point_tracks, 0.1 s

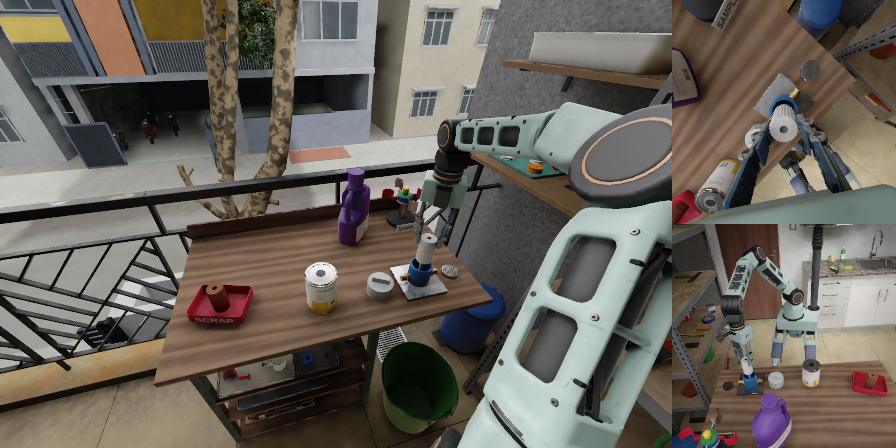R 256 37 720, -1 80 60, 93 22 -29, 43. Base. Camera 642, 0 -80 -60
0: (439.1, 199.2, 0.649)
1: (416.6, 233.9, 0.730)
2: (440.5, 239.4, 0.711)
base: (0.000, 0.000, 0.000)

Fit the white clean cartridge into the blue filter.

0: (437.9, 202.8, 0.655)
1: (416.8, 237.0, 0.735)
2: (438.2, 242.1, 0.718)
